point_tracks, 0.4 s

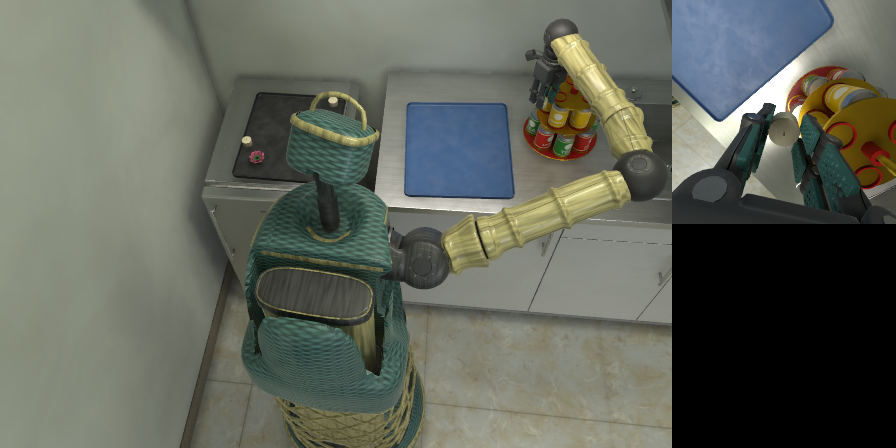R 620 -380 1817, 7 55 83, 87 -44 21, 31. Base. Camera 1602, -8 -55 -83
0: (550.6, 65.9, 1.717)
1: (534.8, 99.8, 1.812)
2: (548.4, 93.0, 1.823)
base: (0.000, 0.000, 0.000)

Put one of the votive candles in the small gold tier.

0: (589.4, 57.3, 1.682)
1: (575.8, 90.3, 1.780)
2: (581.1, 87.6, 1.784)
